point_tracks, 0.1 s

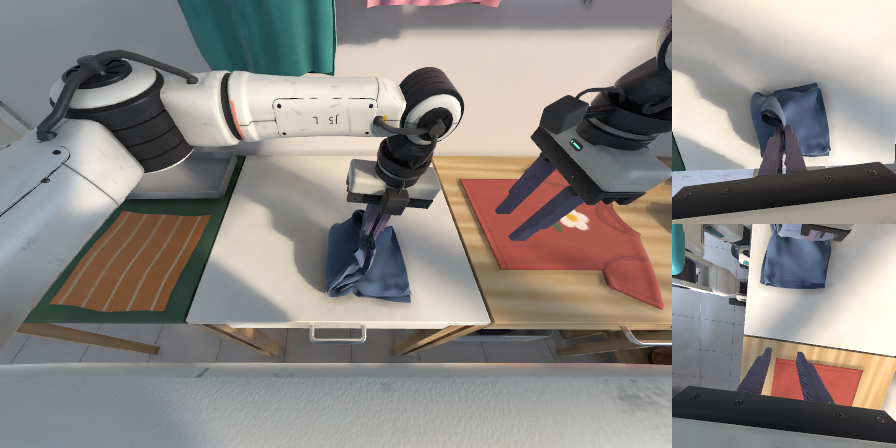R 306 -5 386, 0 58 82, 0 -82 58, 45. L 65 21 454, -13 57 81, 99 8 10, 6. Base. Head 0 55. Camera 1283, 0 -58 -81
0: (572.3, 165.0, 0.288)
1: (521.2, 236.0, 0.367)
2: (503.9, 205.3, 0.405)
10: (385.4, 193.1, 0.357)
11: (373.2, 233.8, 0.456)
12: (360.7, 232.9, 0.453)
base: (0.000, 0.000, 0.000)
head: (0.000, 0.951)

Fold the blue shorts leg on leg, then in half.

0: (572.5, 165.1, 0.288)
1: (521.2, 236.0, 0.367)
2: (504.0, 205.4, 0.405)
10: (395.6, 199.2, 0.369)
11: (379.3, 237.6, 0.467)
12: (368.2, 236.6, 0.464)
